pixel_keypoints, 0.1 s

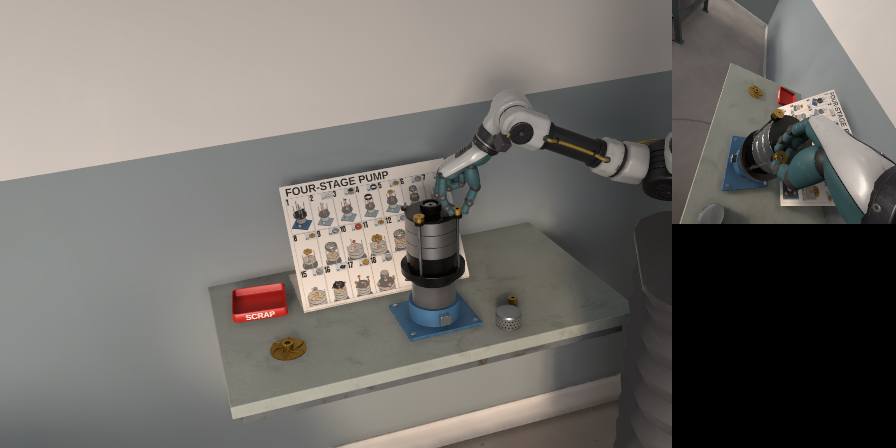R 252 -34 1432, 10 90 43, -98 0 21, 11, tips 20 34 123, 25 60 125, 5 59 124, -10 40 58, -21 41 52. Base. Camera 880, -9 -90 -43

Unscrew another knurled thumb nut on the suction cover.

R619391500625472504616475496t497512496i498494498m500495497r499501499l500501499 B500500500
